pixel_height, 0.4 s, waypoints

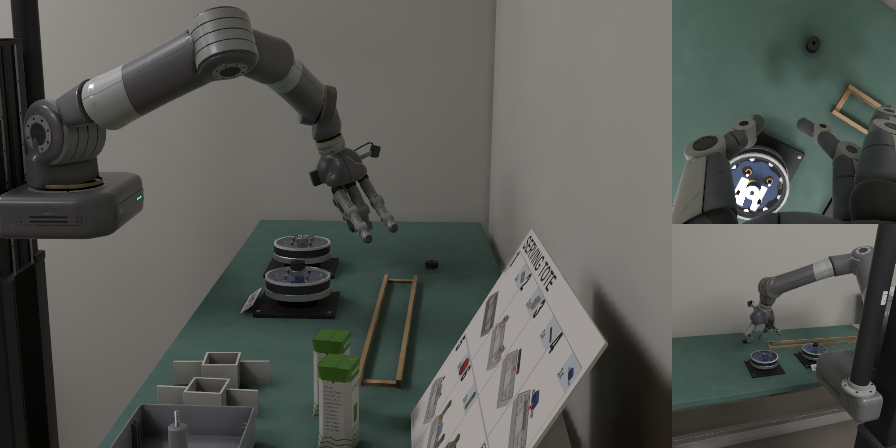R 48 421 1869, 32 94 9, 35 -3 -94, 43, tips 0 -38 176, 30 119 162, 0 28 177, -30 124 157. Base. Camera 519, 0 22 98, 100 0 0

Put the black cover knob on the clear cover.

R382229087493451511496t500505500i500505496m500502500r500500499 B500500500
